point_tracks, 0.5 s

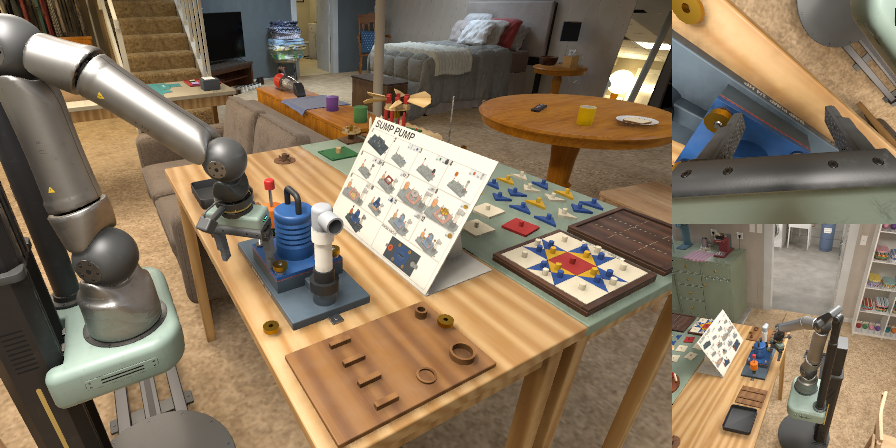R -180 68 861, 6 80 59, -96 -12 25, 90. Base. Camera 542, -1 -88 -47
0: (235.4, 208.0, 0.789)
1: (271.9, 260.3, 0.847)
2: (222.9, 252.8, 0.875)
base: (0.000, 0.000, 0.000)

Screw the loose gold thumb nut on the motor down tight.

0: (256.2, 204.8, 0.801)
1: (290.9, 256.3, 0.859)
2: (241.8, 249.2, 0.886)
